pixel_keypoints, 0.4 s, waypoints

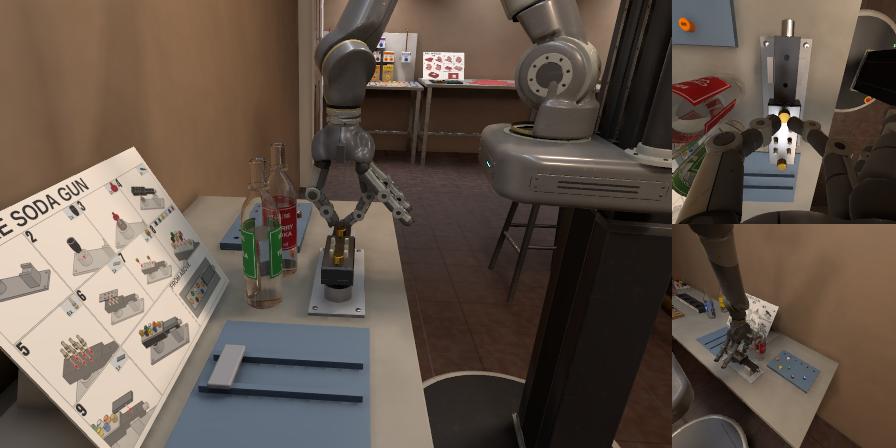R 10 -15 860, -2 92 39, 100 4 -5, 7, tips 0 -16 176, 30 125 157, 0 14 178, -30 123 159. Base. Camera 451, 2 -92 -39

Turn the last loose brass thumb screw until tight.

R506404505497495503511494507t500499500i500499501m500501500r500503498 B500500500
